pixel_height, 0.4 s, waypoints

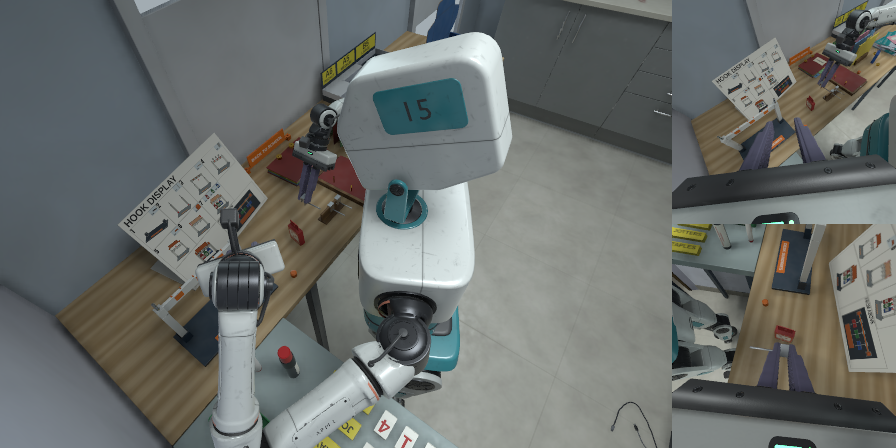R -141 854 760, -29 87 -41, -81 1 59, 14. L -213 595 390, -26 71 66, 93 0 37, 38. Base. Camera 1012, -4 79 61, 100 5 0

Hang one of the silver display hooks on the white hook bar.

R267190256500500500486 L243251417 B500500500
